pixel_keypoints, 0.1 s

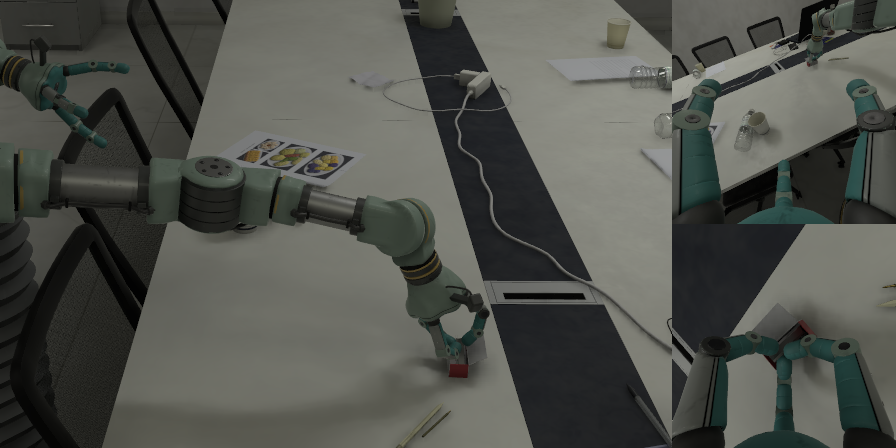R 192 193 1461, 41 80 44, -90 44 2, 10, tips 0 -15 133, 7 5 130, -12 8 133. L -415 -206 1659, 92 38 -9, -18 21 -96, 142, tips 0 82 147, 71 -41 147, -71 -41 147. Camera 890, 2 -88 -47

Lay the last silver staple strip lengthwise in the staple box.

R594595500627679500616687500t500502498i500500500m502497498 L206288500
